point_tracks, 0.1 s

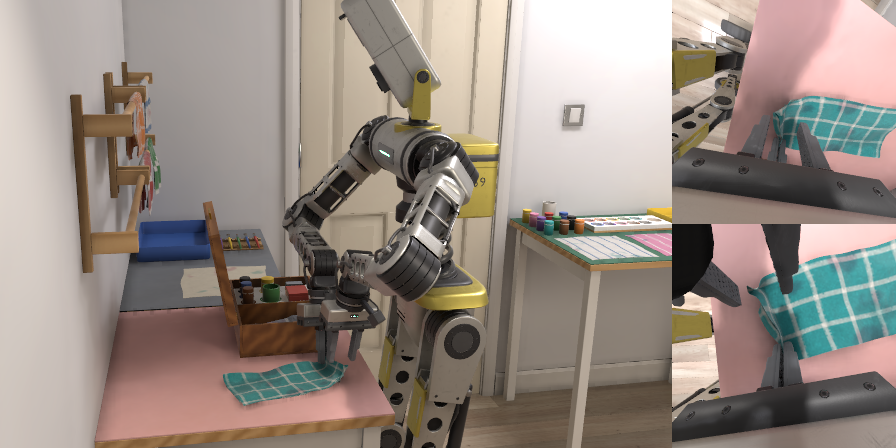R -26 295 1621, 1 100 -3, -92 0 -39, 2. L 11 275 1548, -16 92 36, -92 0 -40, 39. Base. Camera 716, 2 -97 -25
0: (322.7, 302.3, 1.624)
1: (327.9, 356.6, 1.625)
2: (318.5, 357.3, 1.616)
10: (349.8, 303.4, 1.505)
11: (327.6, 354.7, 1.536)
12: (353.1, 352.8, 1.560)
base: (0.000, 0.000, 0.000)

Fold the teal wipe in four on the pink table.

0: (322.8, 302.3, 1.624)
1: (327.4, 356.6, 1.624)
2: (319.0, 357.3, 1.617)
10: (349.4, 305.6, 1.508)
11: (327.5, 356.8, 1.540)
12: (352.4, 354.1, 1.565)
